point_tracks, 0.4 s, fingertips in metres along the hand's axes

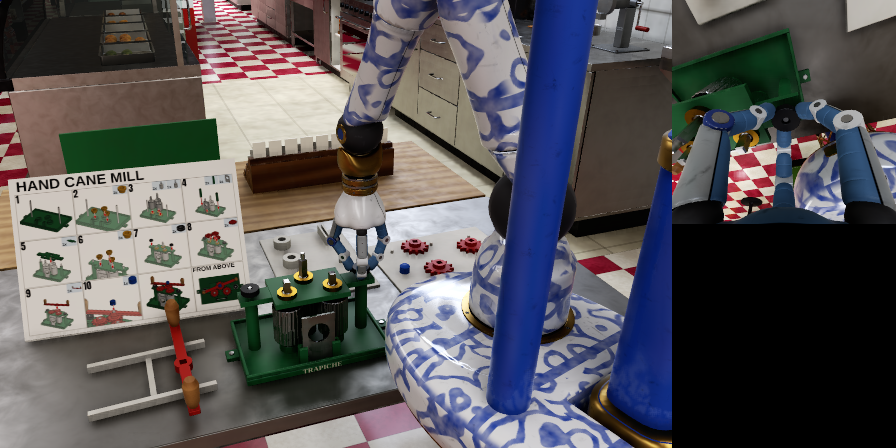R 42 75 1084, 2 89 45, 89 19 -42, 24, tips 0 -19 145, 18 12 146, -17 10 146. Base. Camera 689, -1 -90 -44
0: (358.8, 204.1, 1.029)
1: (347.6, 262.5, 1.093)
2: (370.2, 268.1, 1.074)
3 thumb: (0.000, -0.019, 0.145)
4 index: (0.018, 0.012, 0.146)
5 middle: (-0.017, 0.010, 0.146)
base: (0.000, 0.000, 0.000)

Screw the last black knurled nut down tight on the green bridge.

0: (357.4, 204.5, 1.031)
1: (348.1, 260.9, 1.101)
2: (368.9, 270.5, 1.069)
3 thumb: (0.000, -0.022, 0.145)
4 index: (0.021, 0.014, 0.146)
5 middle: (-0.019, 0.011, 0.146)
